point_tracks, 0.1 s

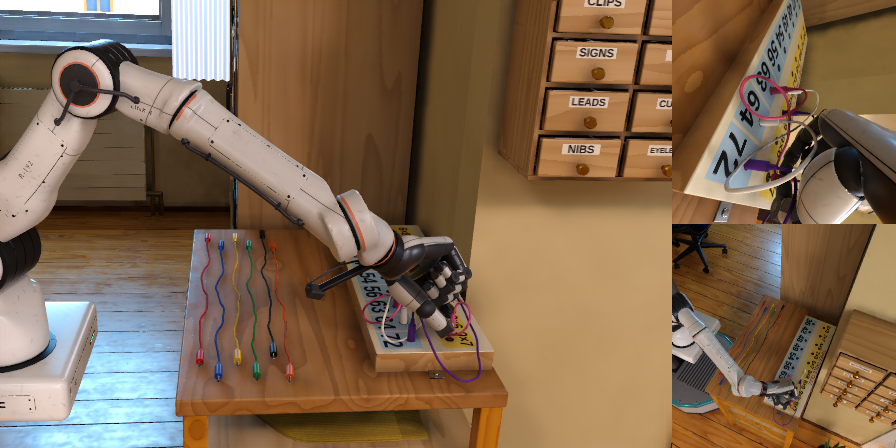R 190 167 1299, 63 77 12, 23 -33 91, 0, tips 23 54 154, 27 80 158, 9 64 89, -15 61 79, -31 59 72. Base. Camera 1438, 5 -94 -35
0: (407.4, 269.9, 1.284)
1: (452.9, 329.6, 1.290)
2: (454.1, 324.0, 1.308)
3: (0.023, 0.054, 0.154)
4: (0.027, 0.080, 0.158)
5: (0.009, 0.064, 0.089)
6: (-0.015, 0.061, 0.079)
7: (-0.031, 0.059, 0.072)
base: (0.000, 0.000, 0.000)

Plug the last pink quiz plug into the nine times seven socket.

0: (406.7, 271.5, 1.285)
1: (452.1, 331.3, 1.290)
2: (453.2, 325.7, 1.309)
3: (0.026, 0.068, 0.148)
4: (0.029, 0.064, 0.149)
6: (-0.015, 0.062, 0.079)
7: (-0.031, 0.059, 0.073)
